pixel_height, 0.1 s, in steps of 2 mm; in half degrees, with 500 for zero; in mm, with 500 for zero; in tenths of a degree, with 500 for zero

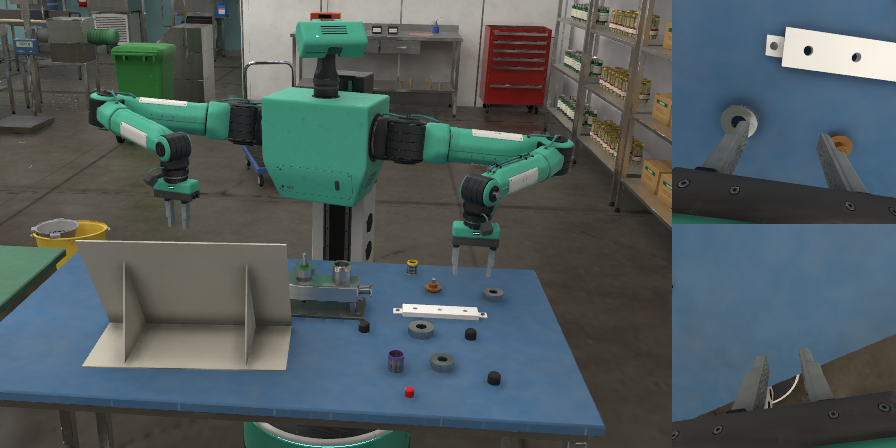R -408 662 1793, 1 100 0, -93 1 36, 33. L 350 713 1627, -1 100 -1, -99 -1 13, 72. Base. Camera 1634, 1 34 94, 100 -2 0

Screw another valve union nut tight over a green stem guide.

R178222486 L487275452501465500500 B500500500
